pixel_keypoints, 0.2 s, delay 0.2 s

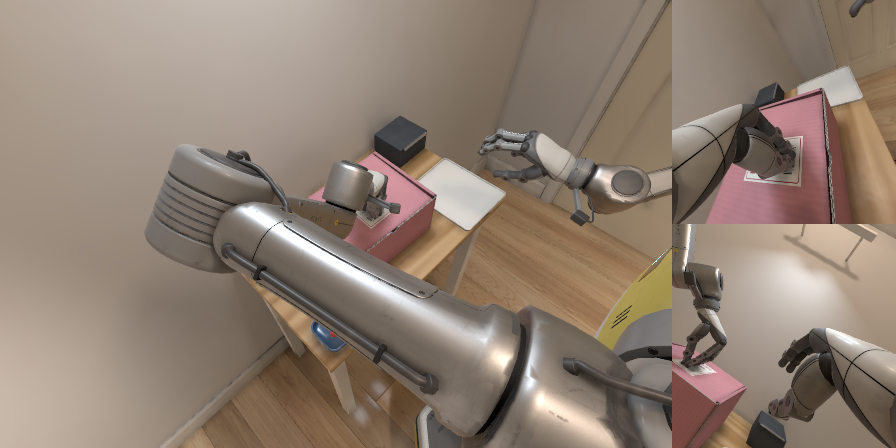R 338 -134 819, -62 -1 79, -54 -72 -43, 52, tips 13 17 135, 25 85 135, 7 85 136, -11 43 71. L 92 -29 889, 9 59 80, -34 78 -53, 0, tips 18 -45 134, 25 -54 135, 6 -53 134, -11 -56 131. Base. Camera 860, -9 -58 -81

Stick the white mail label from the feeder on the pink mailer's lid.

R712395502661427503647384500t500500500i500500500m500500500r500500499 L534424464530492458537464480t496524500i500474500m500472502r500477500 B500500500
